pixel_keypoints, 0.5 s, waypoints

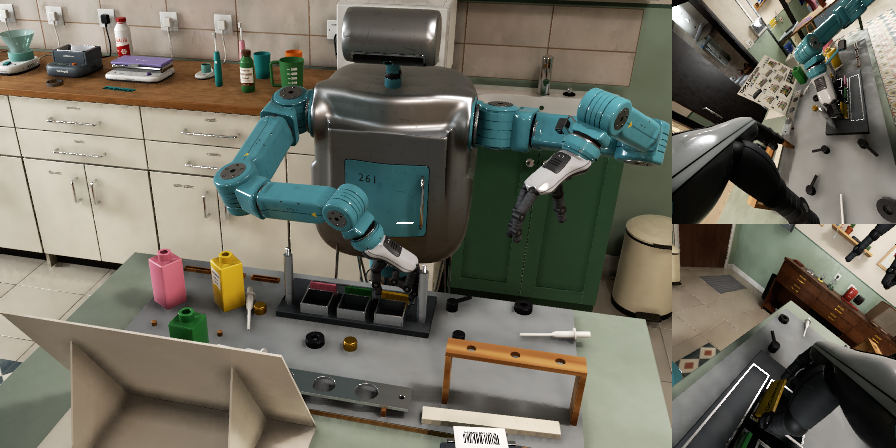R 120 137 1395, -1 82 57, 97 16 -20, 34, tips 15 13 124, 15 78 125, 6 45 63. L 360 1 1245, 1 89 46, 86 -24 45, 96, tips 15 12 123, 21 -106 124, 4 -106 125. Base. Camera 834, 0 -89 -46

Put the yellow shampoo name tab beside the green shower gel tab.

R561517527548597506568601508t501516498i502485498m500500500 L709406500
